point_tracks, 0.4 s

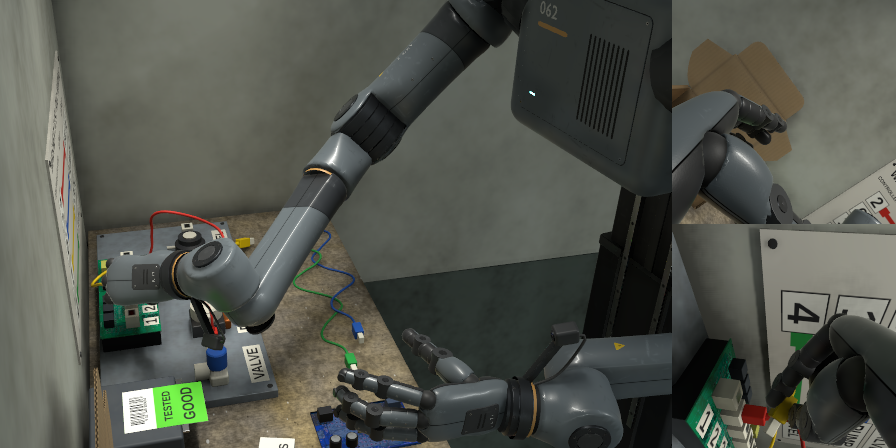R -298 98 1215, -28 12 95, -96 -3 -27, 0, tips 0 43 119, 23 46 122, 6 45 63, -14 43 57. L 50 149 906, -78 -38 50, 62 -33 71, 96, tips 17 13 122, 29 -106 123, 6 -107 125, -18 -107 121. Base. Camera 788, 2 -87 -49
0: (133.4, 286.9, 1.101)
1: (136.6, 290.5, 1.218)
2: (122.4, 290.4, 1.213)
3: (0.000, 0.043, 0.119)
4: (0.023, 0.046, 0.122)
5: (0.006, 0.045, 0.063)
6: (-0.014, 0.043, 0.057)
10: (476.6, 416.2, 0.846)
11: (410.9, 337.6, 0.947)
12: (348.3, 386.0, 0.865)
13: (0.017, 0.013, 0.122)
14: (0.029, -0.106, 0.123)
15: (0.006, -0.107, 0.125)
16: (-0.018, -0.107, 0.121)
base: (0.000, 0.000, 0.000)

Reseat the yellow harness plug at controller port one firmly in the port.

0: (133.4, 287.0, 1.101)
1: (136.6, 290.5, 1.218)
2: (122.4, 290.4, 1.212)
3: (0.017, 0.059, 0.114)
4: (0.022, 0.030, 0.113)
6: (-0.013, 0.043, 0.057)
10: (476.5, 416.2, 0.846)
11: (410.8, 337.7, 0.947)
12: (348.2, 386.0, 0.865)
